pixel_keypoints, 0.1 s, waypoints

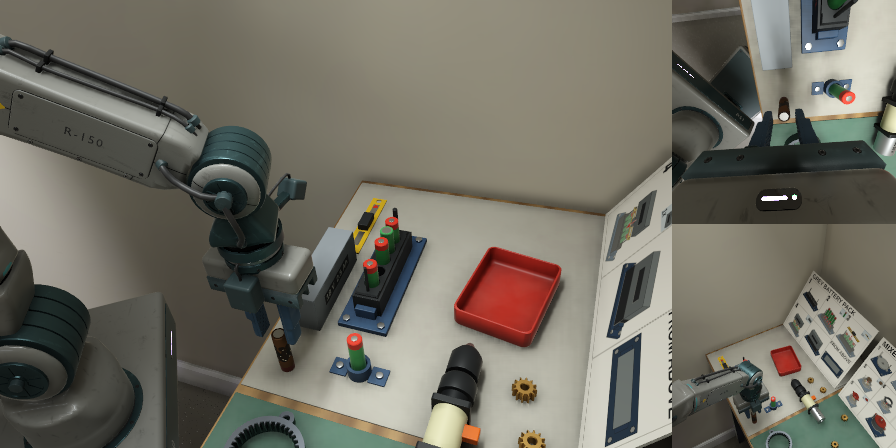R -70 122 701, 13 76 63, 92 15 -37, 32. Camera 604, -13 -76 -63

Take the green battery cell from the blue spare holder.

R419529461423628477467643474
